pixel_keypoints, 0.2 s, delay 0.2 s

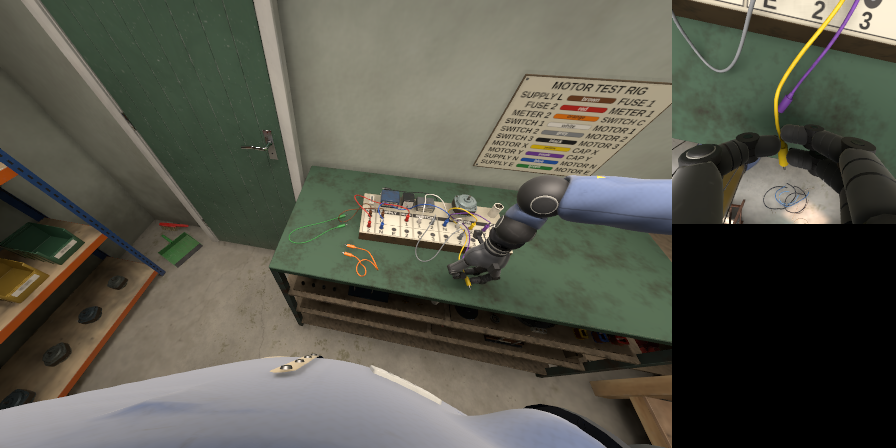R 432 177 745, 0 63 78, 100 4 -3, 2, tips 0 -15 158, 15 5 160, -15 14 161. Base. Camera 755, -1 -62 -79

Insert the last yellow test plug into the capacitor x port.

R661529407636561420641563418t500506497i500495498m500494497 B500500500
